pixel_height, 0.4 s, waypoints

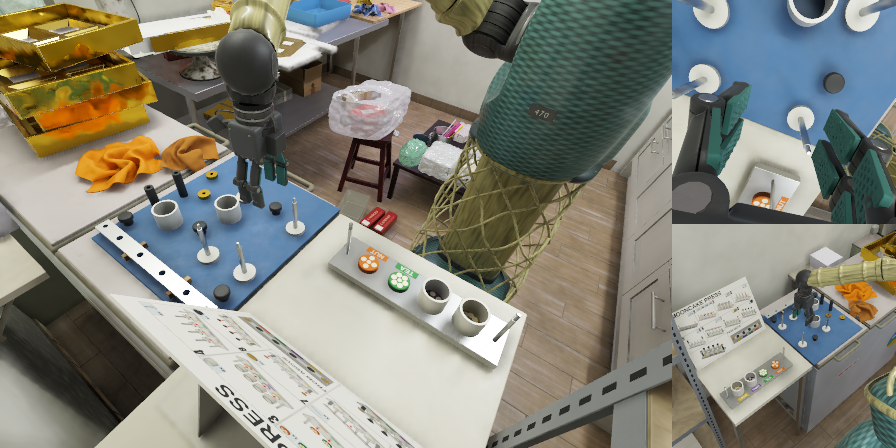R -114 415 495, 1 100 1, 47 -1 89, 66. Camera 567, 5 72 69, 100 -7 0

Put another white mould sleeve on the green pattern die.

R223184111500497500500
